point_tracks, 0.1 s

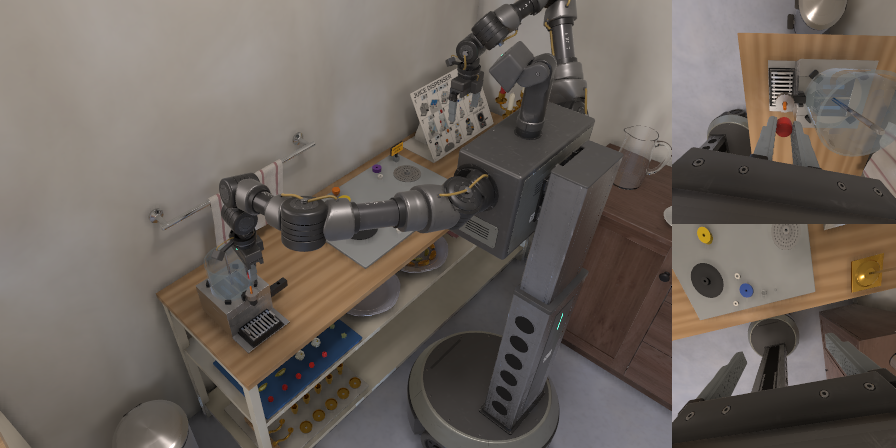R 408 -364 1770, 4 75 66, 72 -48 50, 110. L -236 136 1533, 4 75 66, -53 -55 64, 21. Base. Camera 2094, -4 -75 -66
0: (467.0, 74.5, 1.690)
1: (450.1, 117.1, 1.737)
2: (474.5, 101.6, 1.802)
10: (243.5, 240.7, 1.453)
11: (246.7, 267.7, 1.546)
12: (253.1, 276.7, 1.520)
base: (0.000, 0.000, 0.000)

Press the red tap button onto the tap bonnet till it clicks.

0: (467.1, 74.5, 1.690)
1: (450.1, 117.1, 1.737)
2: (474.5, 101.6, 1.803)
10: (242.5, 244.4, 1.458)
11: (247.3, 273.3, 1.545)
12: (250.5, 277.8, 1.532)
